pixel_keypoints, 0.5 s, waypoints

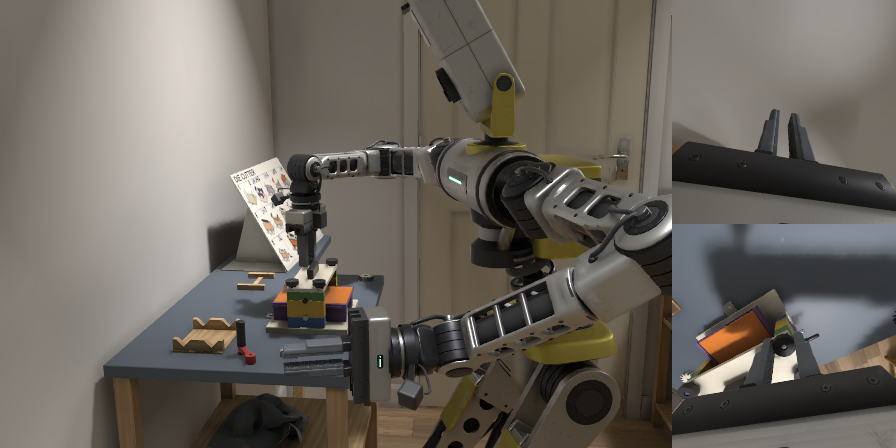R -65 80 1524, 2 98 21, 42 -20 88, 27. L -54 170 839, -99 5 -11, -2 -98 -21, 13. Base. Camera 511, -2 -98 -21

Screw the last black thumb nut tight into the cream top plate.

R469475501467552513475551489 L550690500 B500500500
